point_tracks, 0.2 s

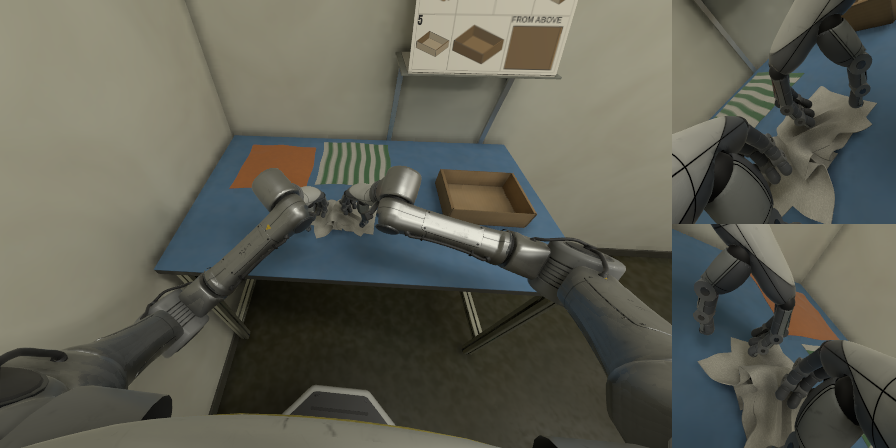R 56 -21 750, -4 60 80, -60 -65 46, 47, tips 13 19 134, 25 82 135, 6 82 136, -11 83 131. L -63 -11 745, 1 63 78, -48 68 -55, 49, tips 13 -19 134, 24 -83 135, 6 -83 136, -12 -84 132. Base. Head 5 50. Camera 1415, 0 -64 -77
0: (357.8, 187.6, 0.654)
1: (360.7, 223.3, 0.734)
2: (346.5, 209.1, 0.765)
3: (0.013, 0.019, 0.134)
4: (0.025, 0.082, 0.135)
5: (0.006, 0.082, 0.136)
6: (-0.011, 0.083, 0.131)
10: (310.7, 189.9, 0.651)
11: (308.0, 227.1, 0.726)
12: (320.1, 211.7, 0.763)
13: (0.013, -0.019, 0.134)
14: (0.024, -0.083, 0.135)
15: (0.006, -0.083, 0.136)
16: (-0.012, -0.084, 0.132)
base: (0.000, 0.000, 0.000)
head: (0.086, 0.871)

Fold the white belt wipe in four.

0: (357.2, 190.1, 0.661)
1: (360.3, 225.1, 0.741)
2: (345.9, 211.1, 0.772)
3: (0.013, 0.018, 0.134)
10: (310.8, 190.0, 0.651)
11: (308.0, 227.2, 0.726)
12: (320.1, 211.7, 0.763)
13: (0.013, -0.018, 0.134)
15: (0.006, -0.083, 0.135)
16: (-0.012, -0.085, 0.132)
